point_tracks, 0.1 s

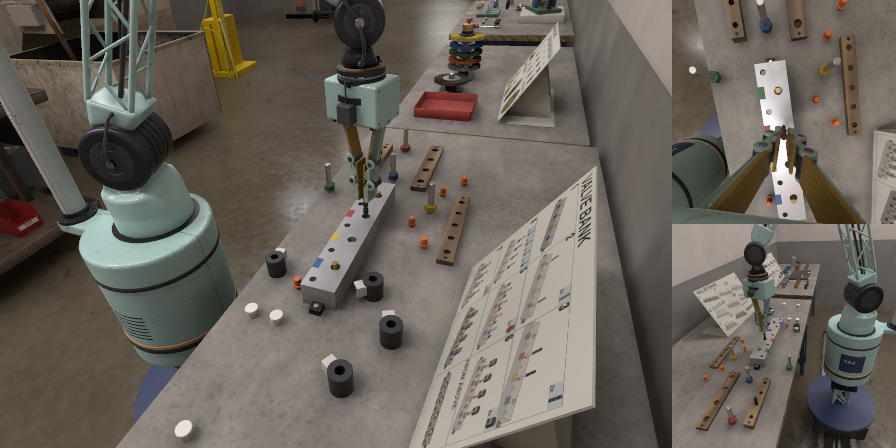R 64 -76 881, 7 81 59, 78 32 -54, 11. Base. Camera 582, -7 -81 -59
0: (362.7, 137.0, 0.811)
1: (358.8, 186.4, 0.889)
2: (370.3, 190.3, 0.873)
base: (0.000, 0.000, 0.000)

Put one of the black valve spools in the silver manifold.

0: (362.9, 142.1, 0.817)
1: (360.9, 191.3, 0.893)
2: (368.4, 193.9, 0.882)
